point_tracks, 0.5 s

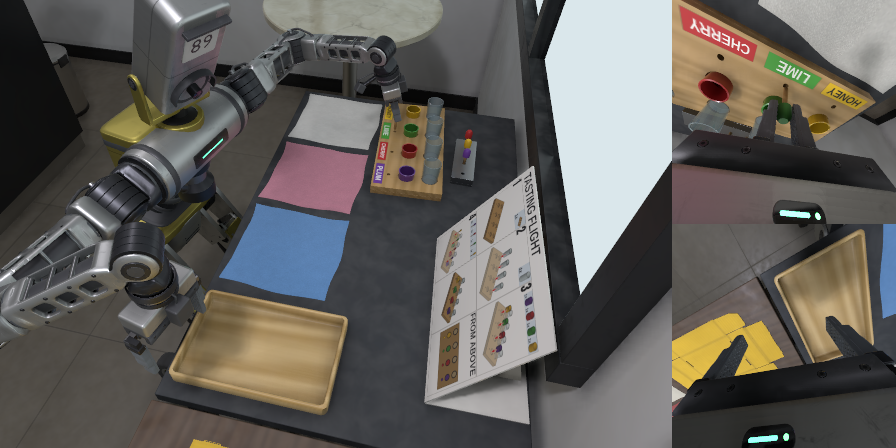R -257 178 763, -1 68 73, 43 -66 62, 110. L 179 -321 1397, 28 64 72, -5 -74 68, 19. Base. Camera 1665, 1 -68 -73
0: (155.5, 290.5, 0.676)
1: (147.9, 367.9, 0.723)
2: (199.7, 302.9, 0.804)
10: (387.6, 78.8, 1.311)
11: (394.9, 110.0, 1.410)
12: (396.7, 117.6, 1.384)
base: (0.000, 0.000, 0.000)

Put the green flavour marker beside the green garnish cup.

10: (387.2, 82.2, 1.319)
11: (394.9, 114.8, 1.412)
12: (395.8, 118.7, 1.398)
